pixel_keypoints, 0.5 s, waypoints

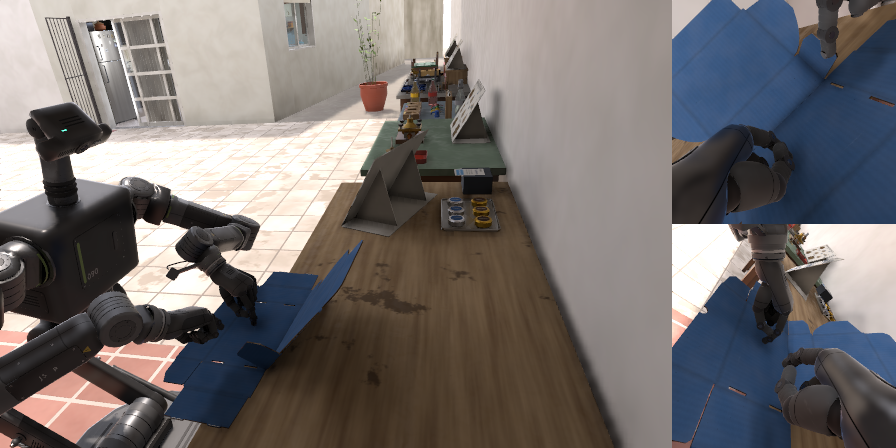R -268 257 886, 32 82 48, 46 -57 68, 0, tips 32 78 94, 29 110 121, 6 40 64, -10 37 58, -22 37 55. L -229 233 1087, 23 91 34, -86 2 52, 0, tips 33 -77 96, 26 -82 126, 5 -40 64, -10 -38 59, -22 -38 54. Base. Camera 664, -8 -90 -42

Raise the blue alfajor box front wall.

R325621531354691522360680523t500500500i500500500m500500501r500500500l500500500 L409557512420616516424620511t500499499i503474496m500500500r500500500l500501500 B500500500
